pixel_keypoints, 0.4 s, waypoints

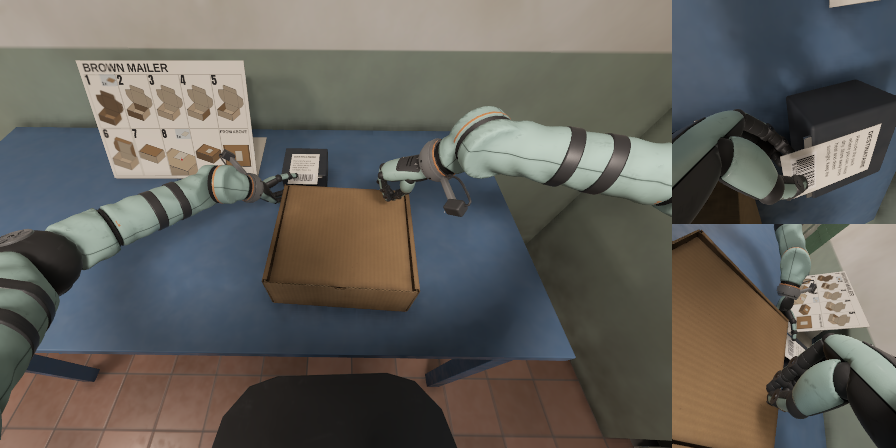R 106 -55 539, 2 44 90, -91 -37 19, 0, tips 12 34 104, 18 42 105, 3 41 105. L -108 -110 713, 79 -46 40, 4 -61 -79, 21, tips 13 -24 104, 17 -57 105, 3 -58 105. Base. Head -2 49. Camera 592, 0 -58 -81

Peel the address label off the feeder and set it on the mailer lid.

R566396500559460499547453501t501503499i500499500m500499499 L416464501458427505458441497t500501499i500501501m500502500 B500500500 E500499
